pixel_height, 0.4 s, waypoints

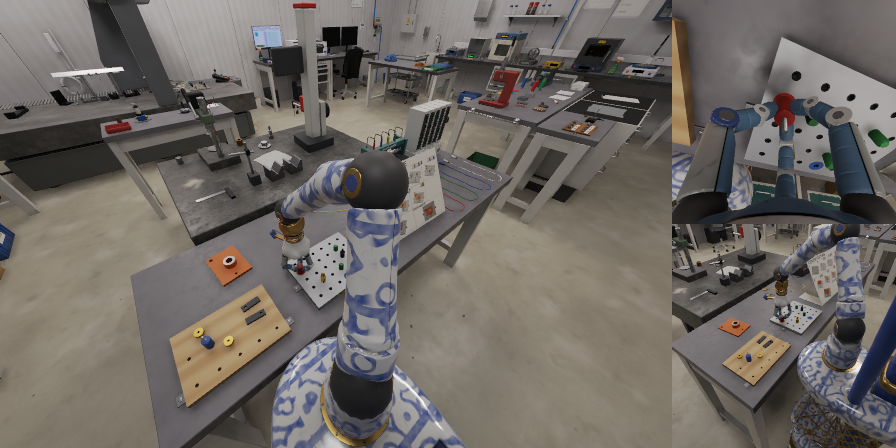R -124 634 466, 0 100 0, 86 -1 50, 17, tips 0 -16 145, 16 6 145, -12 10 144. Base. Camera 685, 0 68 73, 100 0 0

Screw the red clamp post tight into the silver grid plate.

R299265053500513500508t501528482i459488467m527471470 B500500500
